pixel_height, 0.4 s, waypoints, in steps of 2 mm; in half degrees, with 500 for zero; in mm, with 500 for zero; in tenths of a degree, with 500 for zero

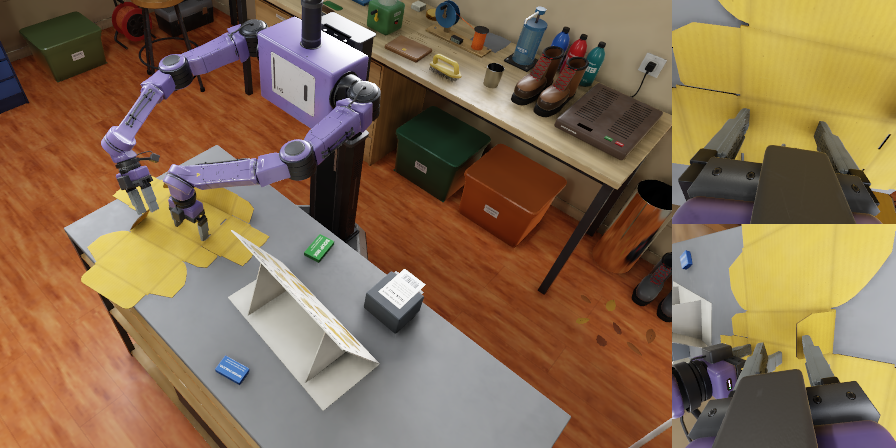R -506 1164 1061, 34 79 -51, -80 53 28, 51. L -380 1230 1043, 0 100 -1, -86 0 52, 94. Base. Camera 2065, 4 75 66, 100 -6 0

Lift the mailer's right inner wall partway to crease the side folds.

R129182469524501495541 L191230410501501500501 B500500500
